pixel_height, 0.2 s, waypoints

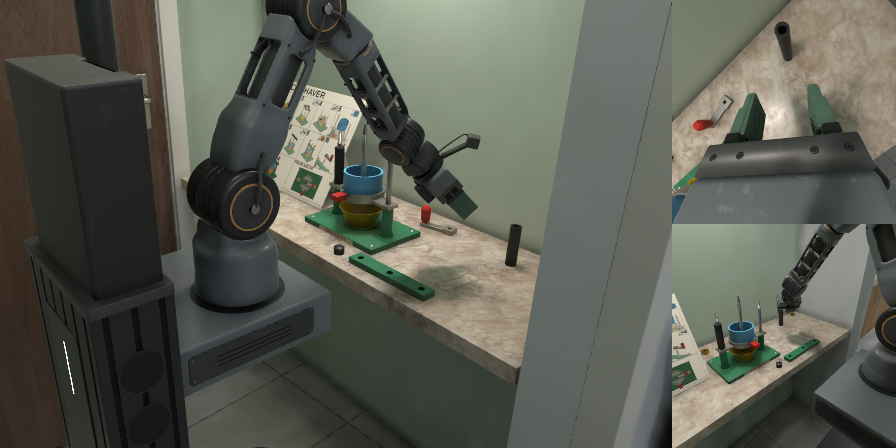R 266 448 1141, 71 70 9, 12 1 -99, 54. Base. Camera 591, 1 40 92, 100 -2 0

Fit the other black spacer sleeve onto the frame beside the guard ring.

R486206135500508500500 B500500500
